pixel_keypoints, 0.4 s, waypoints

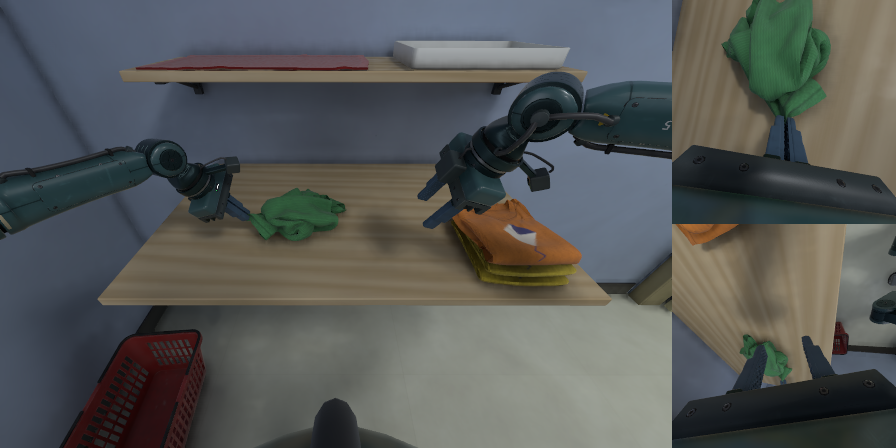R 163 -28 458, -34 49 80, -1 85 -52, 49. L -219 -23 616, 38 43 82, 0 89 -46, 3. Base. Head 0 38. Camera 1205, 0 -79 -62

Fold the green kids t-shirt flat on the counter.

R643404501588452501595500501 L367442502406488503408480498 B489520501 E500500
